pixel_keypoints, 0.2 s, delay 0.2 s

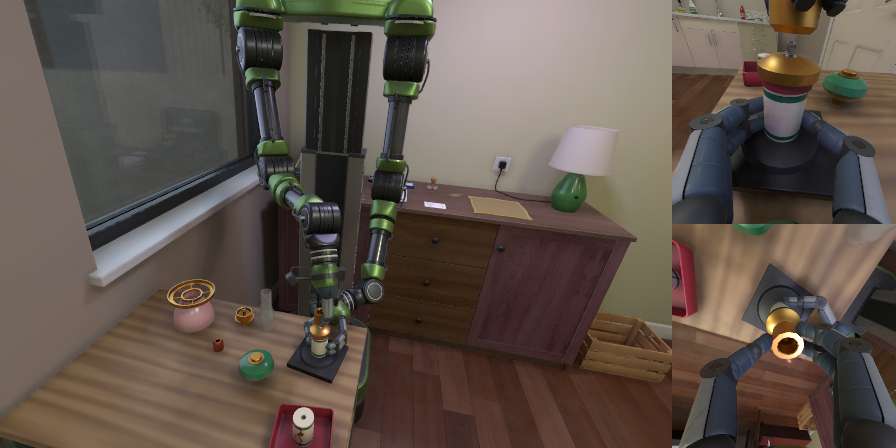R -35 217 784, -9 87 48, -28 -48 83, 23, tips 0 -19 145, 12 21 146, -12 21 147. L -41 304 831, -33 50 -80, -94 -18 28, 33, tips 0 24 144, 12 -26 146, -12 -26 146. Base. Camera 1420, 6 -91 -41

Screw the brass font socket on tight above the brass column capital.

R488576505486642512483630497t500513495i500489496m500487496 L498628500476675498490682503t500479493i500518495m500517495 B500500500
